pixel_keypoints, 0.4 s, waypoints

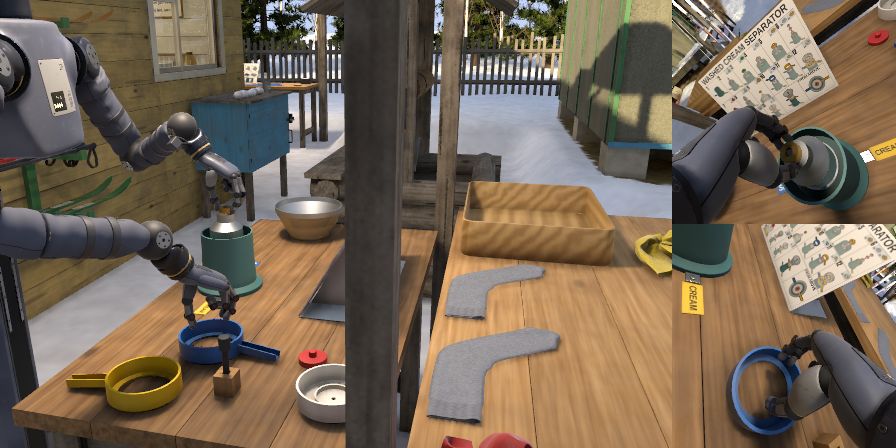R -261 193 1224, 1 95 30, 80 -19 57, 53, tips 15 12 125, 24 81 125, 7 81 125, -10 40 66, -21 39 60. L -280 -47 1504, 1 96 28, -99 -3 13, 27, tips 14 -26 125, 24 -70 126, 7 -66 126, -10 -40 66, -21 -39 60. Base. Camera 614, -1 -96 -29

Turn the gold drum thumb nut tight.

R369557500356646499390630502t500500500i500500500l500500500 L386401499385471500394471499t502487497i499507499m500504498r500500497l501500497 B500500500
